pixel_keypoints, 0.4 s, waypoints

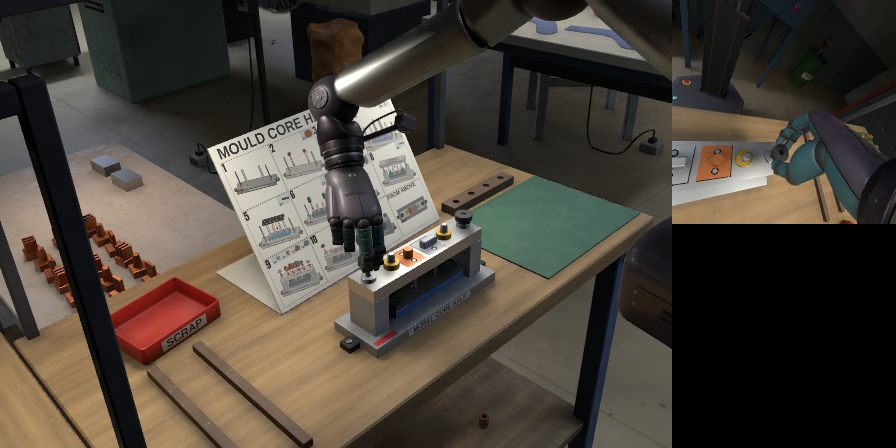R 47 50 1019, 7 87 49, 19 47 -86, 21, tips 15 27 124, 23 63 125, 6 63 125, -10 43 56, -22 42 51. Base. Camera 702, -6 -86 -50

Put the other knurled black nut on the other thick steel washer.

R527447503529547496532560509t503518495i498488496m500494498r500500500l500500500 B500500500
